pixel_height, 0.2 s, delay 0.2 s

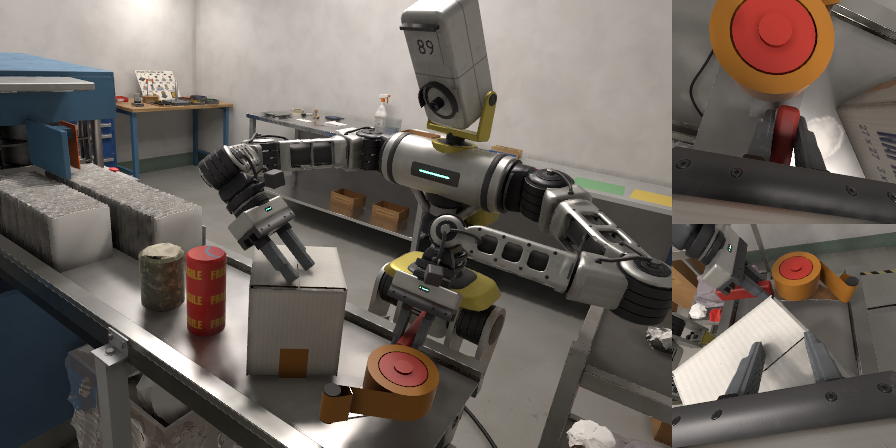R -28 351 704, 68 67 -30, -41 0 -91, 46. L 159 464 662, -29 88 -37, -86 -7 51, 22. Base. Camera 541, 3 36 93, 100 -10 0

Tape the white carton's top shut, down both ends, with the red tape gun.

R296271183501500501500 L399294159527470517478 B500500500
